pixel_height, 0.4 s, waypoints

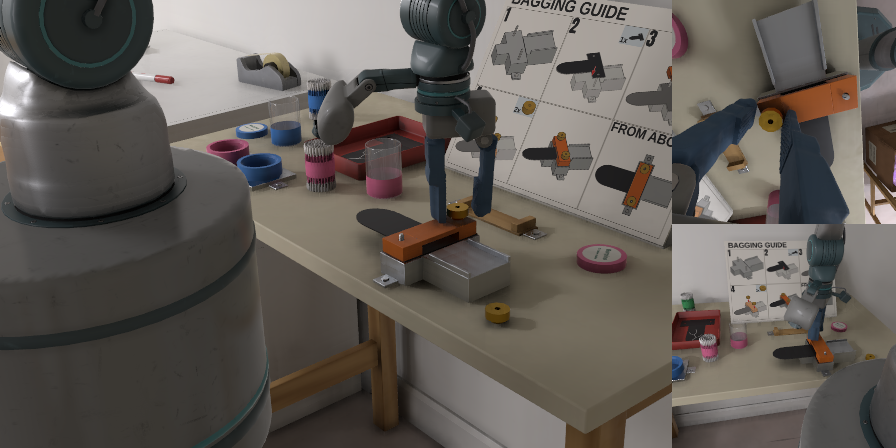R 112 450 1056, 0 100 0, -100 0 -4, 35. Camera 514, -2 40 92, 100 6 0

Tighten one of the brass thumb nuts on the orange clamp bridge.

R451212064499391500500
